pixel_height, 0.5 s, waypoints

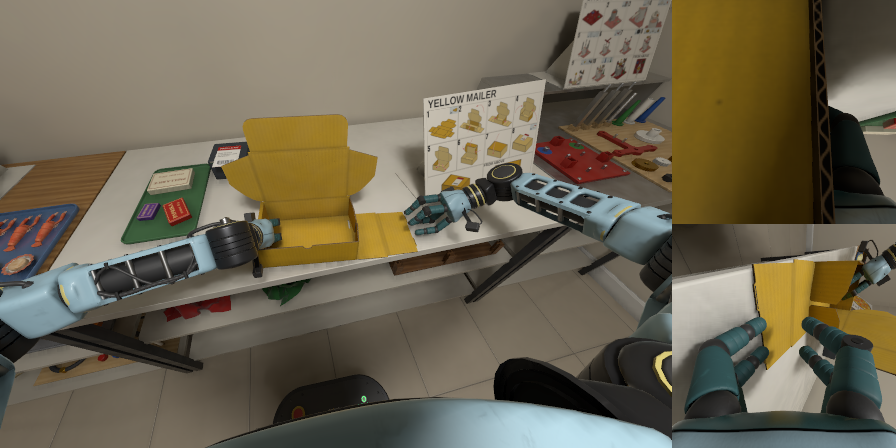R 213 463 392, -84 54 -8, -54 -84 -5, 36, tips 19 -26 131, 19 26 131, -19 26 131, -19 -26 131. L -188 465 365, -8 71 70, -99 3 -14, 3, tips 18 13 129, 19 -6 127, -19 -8 128, -19 12 129. Base. Head -10 50. Camera 503, 0 77 64, 100 0 0

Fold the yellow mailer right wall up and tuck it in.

R408223031500500500501i500501500m500501500r500500500 L264230032504499500497t500483491i500521487m500523485r500475485 B500500500
